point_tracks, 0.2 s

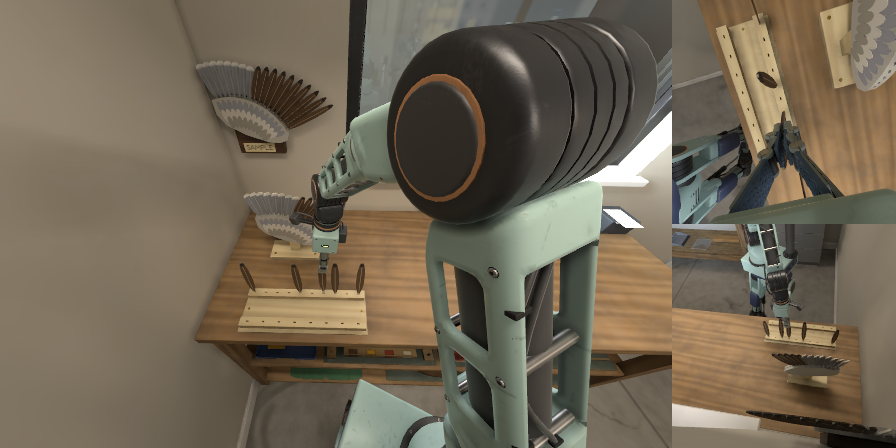R -37 125 661, -9 71 70, 3 -70 71, 2. Base. Head 24 45. Camera 737, 0 -71 -71
0: (324.5, 238.6, 0.577)
1: (322.1, 268.5, 0.653)
2: (322.6, 262.2, 0.669)
base: (0.000, 0.000, 0.000)
head: (0.417, 0.784)

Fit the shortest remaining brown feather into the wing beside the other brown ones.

0: (324.7, 224.6, 0.566)
1: (322.3, 256.4, 0.643)
2: (322.8, 250.9, 0.658)
